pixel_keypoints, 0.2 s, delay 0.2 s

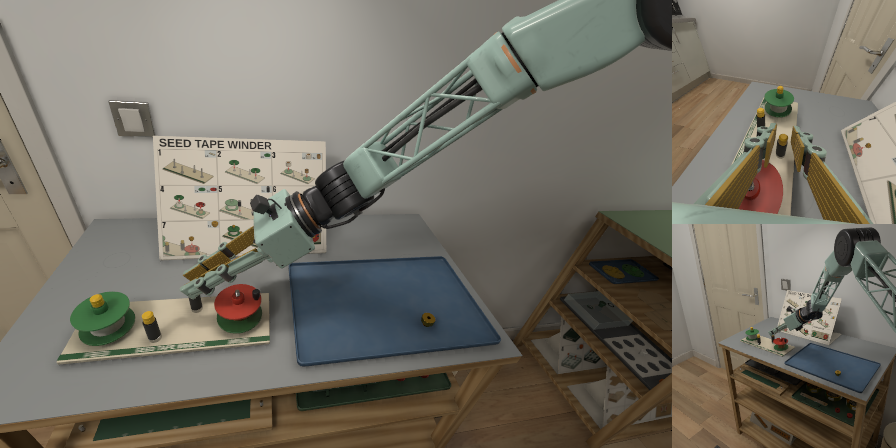R -273 110 618, -85 51 11, -24 -56 79, 30. Base. Camera 560, 10 -82 -56

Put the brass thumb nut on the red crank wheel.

R432507489387583469383548489 B500500500
